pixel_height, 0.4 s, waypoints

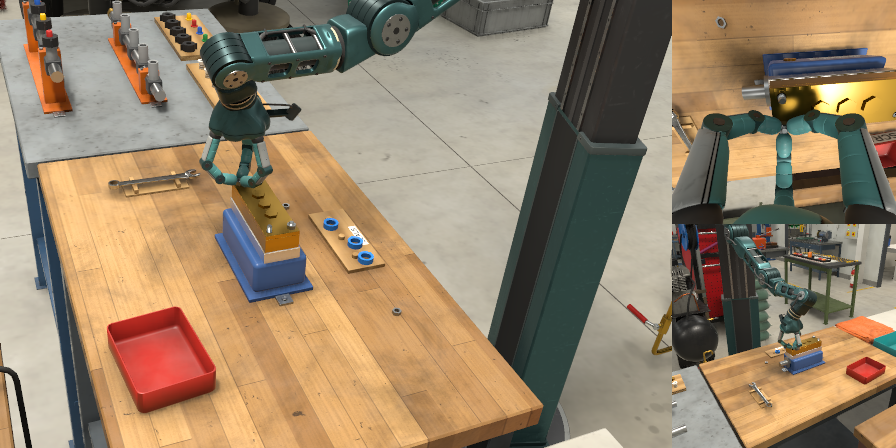R -101 689 1138, 3 100 -9, -16 -8 -98, 9, tips 0 -13 137, 11 7 137, -11 6 137. Base. Camera 807, 5 55 83, 100 -9 0

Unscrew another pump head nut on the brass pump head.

R239183118500405500491t500504497i496498497m504497497 B500500500
